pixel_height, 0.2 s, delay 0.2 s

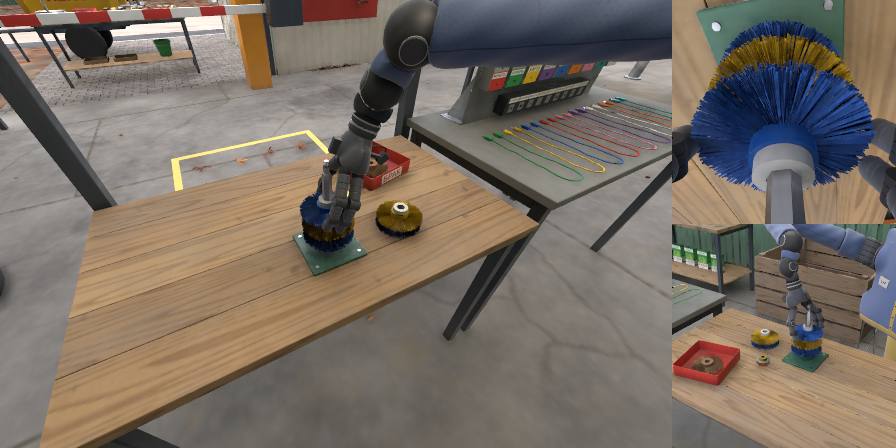R -19 394 490, -38 91 -14, 24 -5 -97, 119, tips 0 -72 177, 15 70 178, -15 69 178. Camera 535, 0 68 73, 100 0 0

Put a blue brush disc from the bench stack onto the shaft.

R327206136500500500506t500497500i500504500m500504500
